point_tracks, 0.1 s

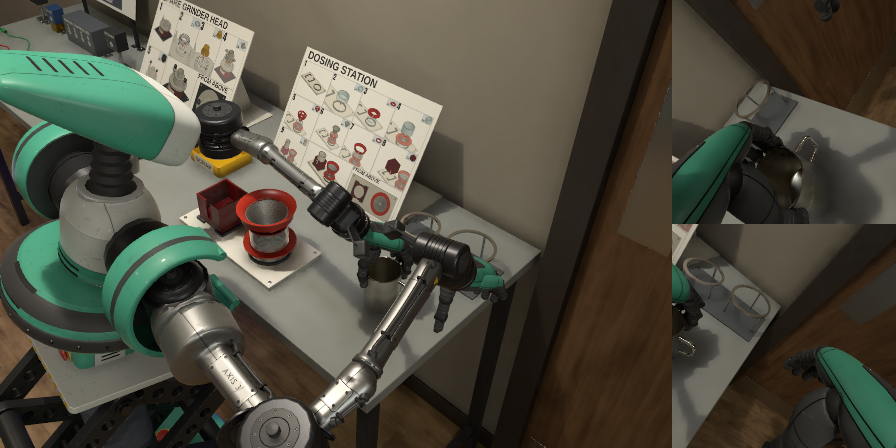R 207 139 1084, 0 77 64, 71 -45 55, 96, tips 15 -10 123, 21 104 125, 4 104 126, -13 105 122, -28 103 103. L 92 102 1255, 0 77 64, -94 22 -27, 66, tips 15 -7 124, 21 -87 125, 4 -89 125, -12 -84 121, -28 -85 109. Base. Camera 957, 0 -77 -64
0: (468.9, 252.6, 1.008)
1: (437.8, 324.7, 1.053)
2: (479.9, 288.6, 1.116)
3: (0.015, -0.010, 0.123)
4: (0.021, 0.104, 0.125)
5: (0.004, 0.104, 0.126)
6: (-0.013, 0.105, 0.122)
7: (-0.028, 0.103, 0.103)
10: (386.1, 228.2, 1.178)
11: (362.0, 281.1, 1.243)
12: (403.2, 270.5, 1.266)
13: (0.015, -0.007, 0.124)
14: (0.021, -0.087, 0.125)
15: (0.004, -0.089, 0.125)
16: (-0.012, -0.084, 0.121)
17: (-0.028, -0.085, 0.109)
base: (0.000, 0.000, 0.000)

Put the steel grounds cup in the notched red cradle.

3: (0.015, -0.011, 0.124)
6: (-0.012, 0.104, 0.122)
10: (386.3, 227.6, 1.177)
11: (366.0, 279.6, 1.244)
12: (399.6, 270.9, 1.263)
13: (0.015, -0.023, 0.123)
14: (0.021, -0.078, 0.125)
15: (0.004, -0.083, 0.125)
16: (-0.012, -0.081, 0.121)
17: (-0.027, -0.085, 0.110)
